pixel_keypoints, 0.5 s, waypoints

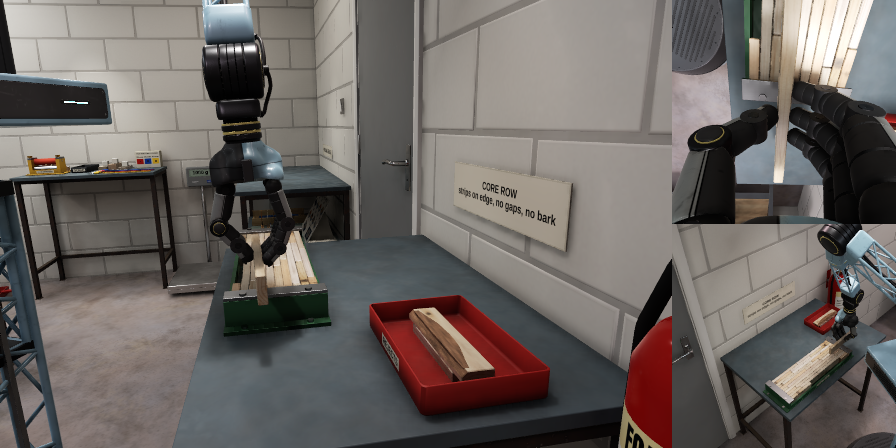R -131 40 730, 8 97 25, 97 -13 20, 10, tips 0 -18 175, 30 16 178, 0 16 178, -30 15 178. Camera 336, -3 -97 -22

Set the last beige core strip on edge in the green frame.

R393419706397508703406506698t500512495i500493497m500493497r500492497
